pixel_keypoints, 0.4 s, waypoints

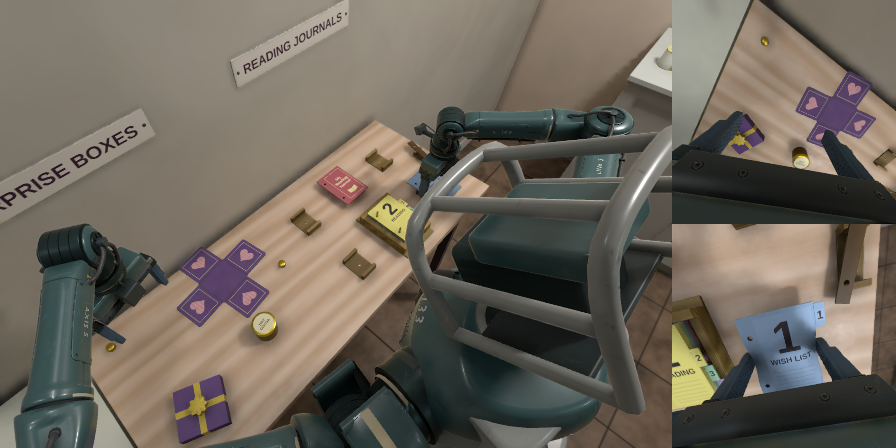R 266 -111 1016, 2 56 83, 68 -61 40, 84. L -358 152 676, 1 56 83, 39 -76 52, 110. Base. Camera 822, -1 -57 -82

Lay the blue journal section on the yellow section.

R598384445578450451600419449 L270580499327578499279671499 B500500500
